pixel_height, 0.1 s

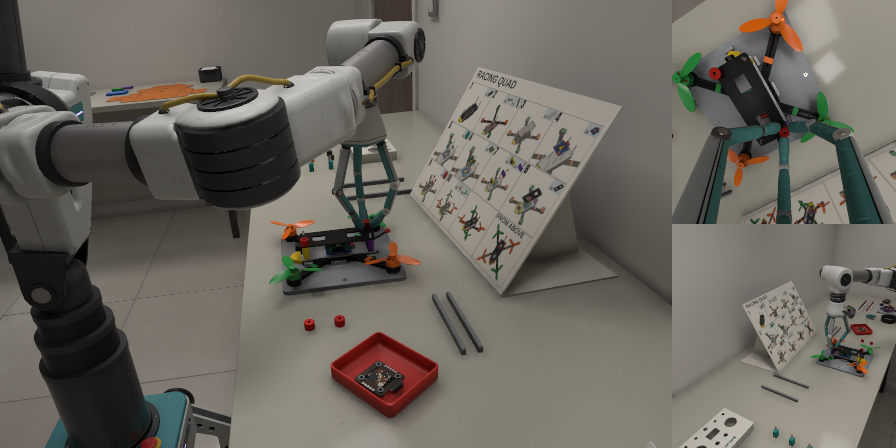R 25 370 797, 0 100 0, 78 0 63, 12, tips 0 -12 200, 11 7 200, -11 6 200. Base. Camera 428, -3 42 91, 100 8 0

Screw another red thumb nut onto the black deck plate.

R365220058500500500488t500506498i491494496m507496497 B500500500
